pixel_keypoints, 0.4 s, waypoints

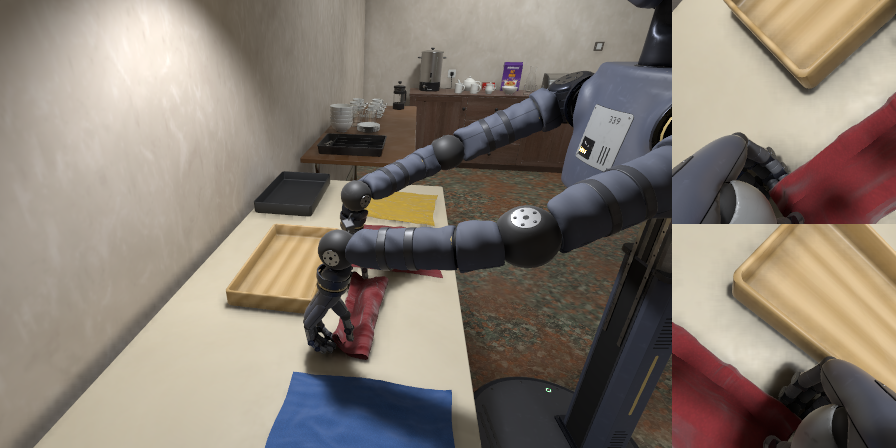R 56 138 1028, 51 81 29, -84 39 37, 24, tips 15 27 124, 21 66 126, 4 66 125, -12 67 122, -28 69 109. L 10 239 829, 47 84 28, 85 -34 -41, 24, tips 15 -27 124, 21 -67 125, 4 -67 125, -12 -67 121, -27 -69 109. Base. Camera 1409, -1 -90 -44

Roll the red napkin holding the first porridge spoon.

R505491469527551481507555480t500500500i500500500m501501500r500500500l500501501 L483566462509640478489642474t500500500i500500500m500499500r500500500l500500500 B500500500
